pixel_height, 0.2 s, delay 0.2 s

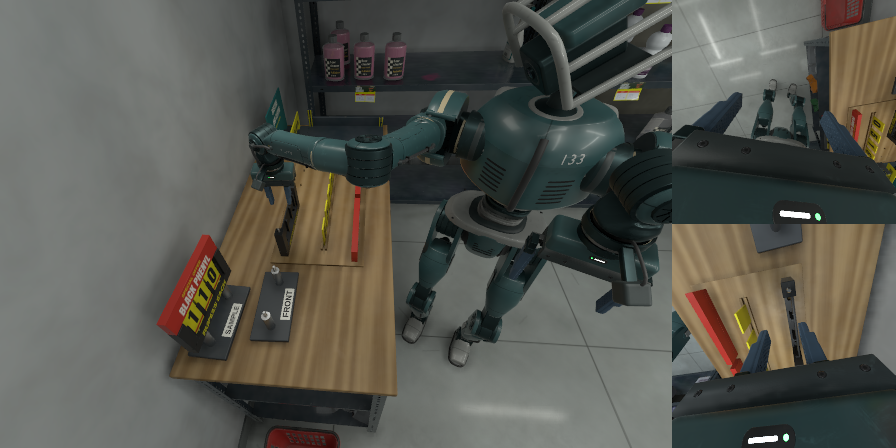R -198 637 645, -1 100 0, -100 -1 3, 40. L 318 444 236, 0 100 0, -87 0 50, 110. Base. Camera 863, -4 76 65, 100 5 0

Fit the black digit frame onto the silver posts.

R287175226501505500500 L557286419 B500500500
